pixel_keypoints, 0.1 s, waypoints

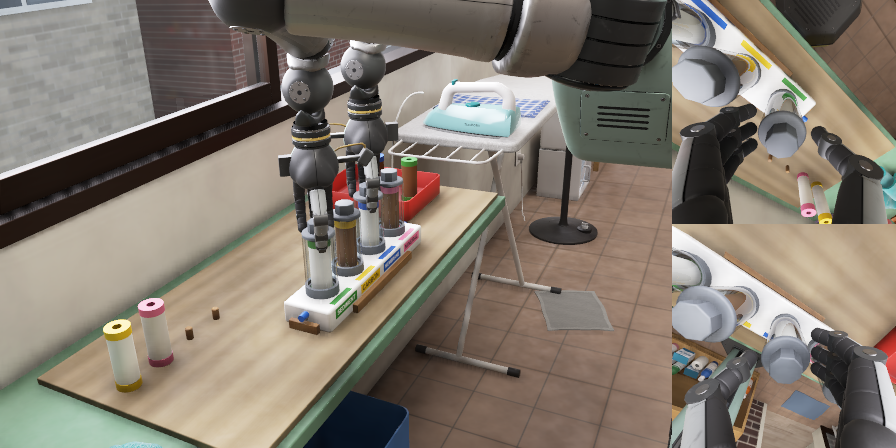R 59 -53 1232, 5 92 39, -12 -38 92, 63, tips 0 -41 145, 23 39 147, 0 39 147, -23 39 147. L -28 12 1089, 6 92 39, 13 38 -92, 63, tips 0 41 145, 23 -39 147, 0 -39 147, -23 -39 147. Base. Camera 1424, -6 -92 -39

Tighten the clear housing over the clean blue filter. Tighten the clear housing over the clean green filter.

R528360501535466503527445499t500501500i500500500m500500500r500500500 L476404500484524503479496498t500500499i500500500m500500500r500500500 B500499500
